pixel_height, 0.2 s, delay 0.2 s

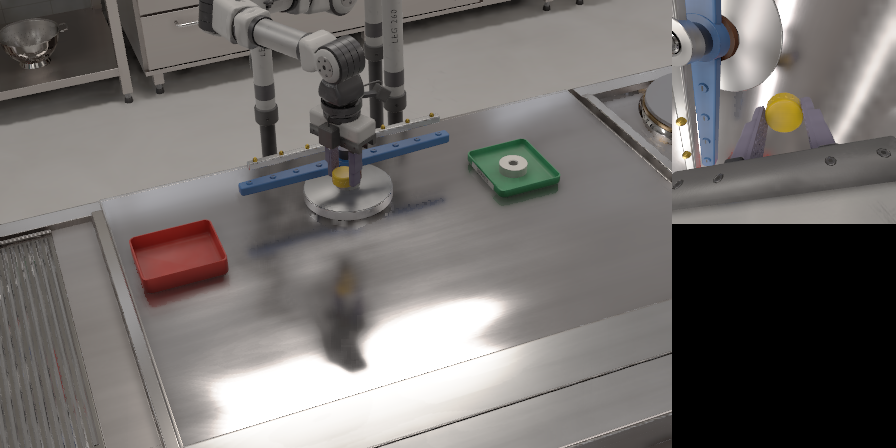R -31 1028 1521, -1 100 1, 75 1 -66, 38. Camera 1152, -3 60 80, 100 4 0

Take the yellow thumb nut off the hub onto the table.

R345212059500537499488
